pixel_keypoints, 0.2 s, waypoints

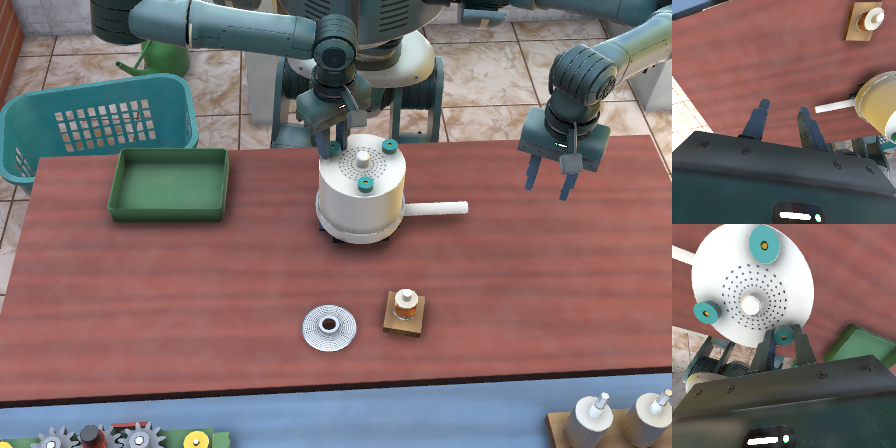R -5 -127 1226, -2 62 78, -80 46 -38, 25. L 313 -57 1108, 0 63 78, -92 -31 25, 40. Base. Camera 1053, 1 -62 -78

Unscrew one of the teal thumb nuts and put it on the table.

R498299500507377498488389502 L729353500 B500500500
